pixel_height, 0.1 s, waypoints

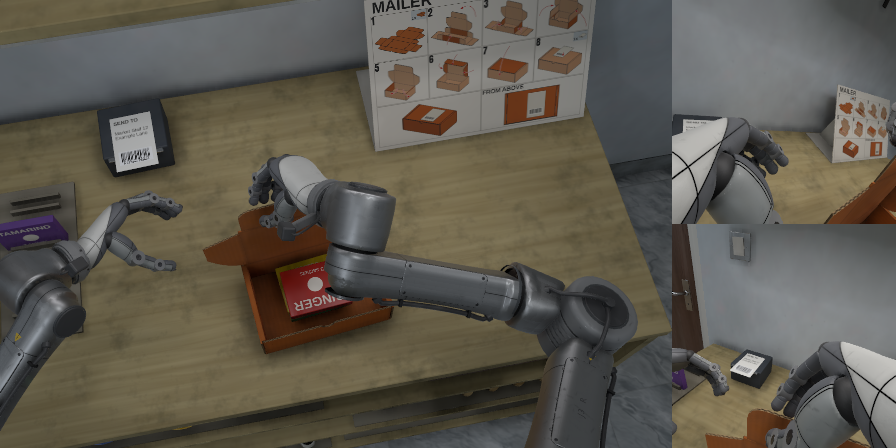R -112 1025 484, -47 88 -6, -28 -9 95, 18, tips 16 33 134, 25 67 135, 7 69 135, -11 68 132. L -267 1111 475, 82 58 4, 4 1 -100, 77, tips 11 -4 134, 24 -97 135, 7 -97 135, -11 -98 131. Base. Camera 1298, 0 91 41, 100 0 0

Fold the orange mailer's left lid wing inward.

R264214248500500500494t500502500i500499500m500497500r500497500 L174212185501499501501t500500500i500500500m500500500r500500500 B500500500
